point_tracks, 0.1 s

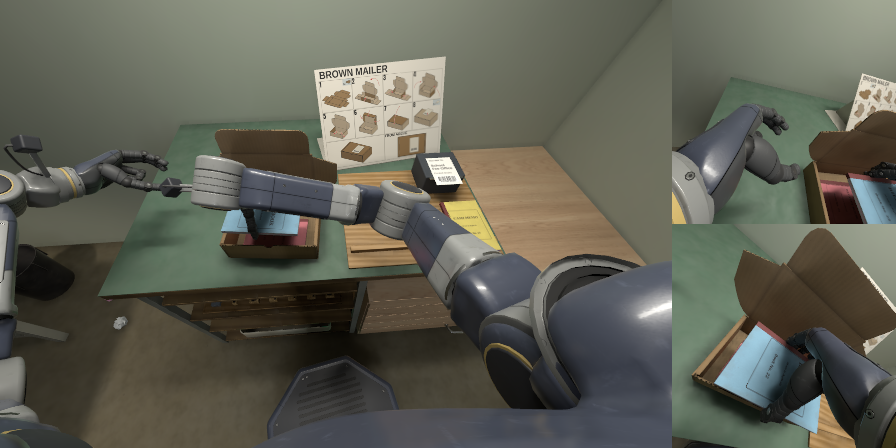R -176 -29 586, 0 58 81, 2 -81 58, 96, tips 16 -17 120, 21 102 125, 4 100 126, -12 101 122, -28 96 107. L -411 -113 579, 79 15 60, 28 79 -55, 58, tips 15 -10 124, 24 -83 125, 6 -83 125, -10 -40 66, -22 -39 60. Base. Head -14 54. Camera 1419, 0 -58 -81
0: (244.8, 172.7, 0.488)
1: (254.9, 231.3, 0.552)
2: (264.6, 192.4, 0.620)
3: (0.016, -0.017, 0.120)
4: (0.021, 0.102, 0.125)
5: (0.004, 0.100, 0.126)
6: (-0.012, 0.101, 0.122)
7: (-0.028, 0.096, 0.107)
10: (86.4, 158.7, 0.508)
11: (155.9, 186.0, 0.558)
12: (159.9, 163.3, 0.601)
13: (0.015, -0.010, 0.124)
14: (0.024, -0.083, 0.125)
15: (0.006, -0.083, 0.125)
16: (-0.010, -0.040, 0.066)
17: (-0.022, -0.039, 0.060)
base: (0.000, 0.000, 0.000)
head: (-0.251, 0.950)

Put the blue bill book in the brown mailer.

0: (250.7, 176.9, 0.519)
1: (259.9, 230.7, 0.585)
2: (267.8, 195.8, 0.648)
3: (0.013, -0.004, 0.122)
4: (0.021, 0.089, 0.128)
5: (0.004, 0.090, 0.125)
6: (-0.012, 0.095, 0.123)
7: (-0.028, 0.097, 0.106)
10: (86.2, 158.8, 0.508)
11: (155.7, 186.0, 0.558)
12: (159.6, 163.4, 0.601)
13: (0.014, -0.011, 0.124)
14: (0.023, -0.082, 0.126)
17: (-0.021, -0.039, 0.060)
head: (-0.248, 0.949)
